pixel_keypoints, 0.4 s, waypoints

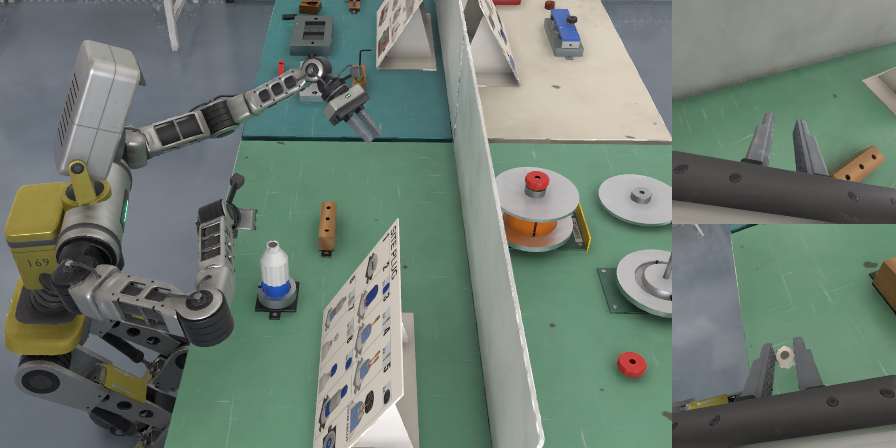R -221 -13 1795, 12 1 99, 99 8 -12, 22. L 87 -216 1868, 64 77 -4, -64 50 -58, 23. Base. Camera 1214, -2 -77 -64

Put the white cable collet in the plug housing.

R387467423413472424423479419 L503310500 B500500500
